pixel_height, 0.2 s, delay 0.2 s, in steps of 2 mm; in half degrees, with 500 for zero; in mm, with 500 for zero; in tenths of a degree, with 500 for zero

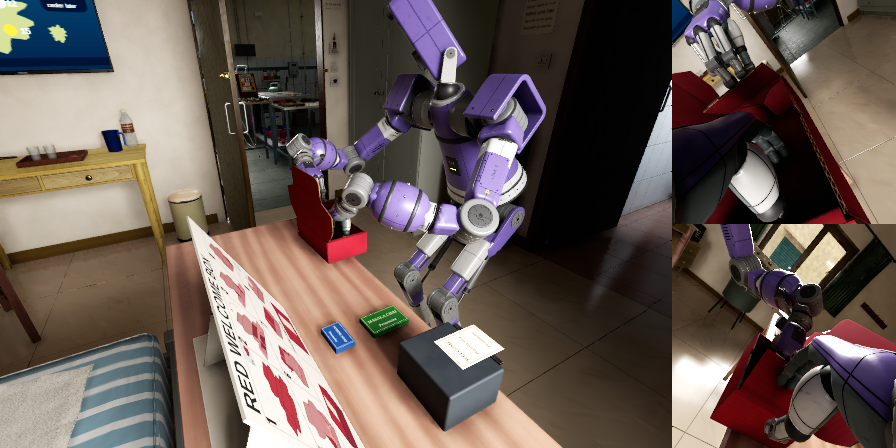R -72 398 1012, 4 93 -35, 37 -34 -86, 44, tips 15 17 125, 23 74 125, 6 78 125, -10 40 66. L -10 477 880, -5 100 -3, 58 1 -82, 56, tips 15 -11 124, 24 -82 126, 6 -82 125, -10 -40 66. Base. Camera 1254, -1 43 90, 100 2 0

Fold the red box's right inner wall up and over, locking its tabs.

R319211415513500506502t500500500i501506501m500499500r500500500 L336246381498500498497t501498500i500502500m500500500r500500499 B500500500
